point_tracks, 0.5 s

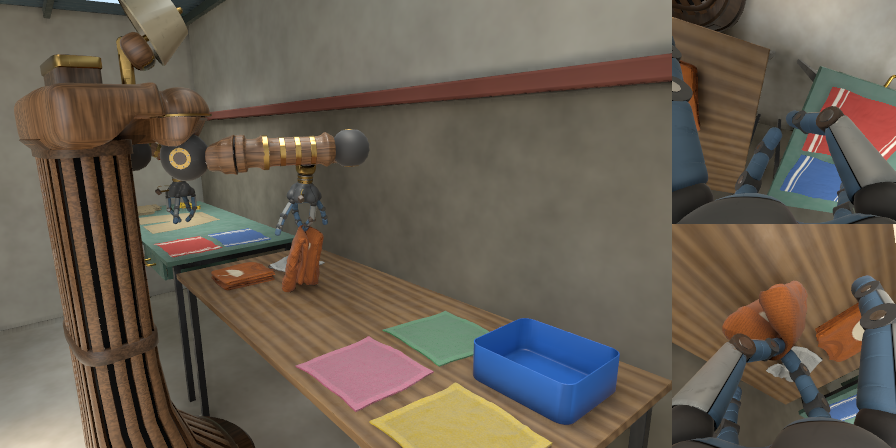R -130 10 1743, -8 94 33, -67 -29 68, 0, tips 0 -11 177, 116 0 177, 0 7 174, -116 0 177. L -722 -25 2113, 4 98 22, -99 6 -10, 16, tips 0 18 179, 146 0 157, 0 -18 179, -146 0 158. Base. Camera 649, -4 -98 -22
0: (303.2, 196.1, 1.703)
1: (303.2, 226.4, 1.736)
2: (300.0, 224.9, 1.750)
3: (0.000, -0.011, 0.177)
4: (0.116, 0.000, 0.177)
5: (0.000, 0.007, 0.174)
6: (-0.116, 0.000, 0.177)
10: (179.4, 192.6, 2.086)
11: (178.5, 217.9, 2.111)
12: (186.3, 217.4, 2.114)
13: (0.000, 0.018, 0.179)
14: (0.146, 0.000, 0.157)
15: (0.000, -0.018, 0.179)
16: (-0.146, 0.000, 0.158)
base: (0.000, 0.000, 0.000)

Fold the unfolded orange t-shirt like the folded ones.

0: (298.1, 188.0, 1.727)
1: (298.9, 218.3, 1.756)
2: (295.0, 217.2, 1.768)
3: (0.000, 0.005, 0.166)
5: (0.000, -0.013, 0.160)
6: (-0.116, 0.000, 0.176)
10: (179.4, 192.8, 2.086)
11: (178.5, 218.2, 2.111)
12: (186.3, 217.7, 2.114)
16: (-0.146, 0.000, 0.157)
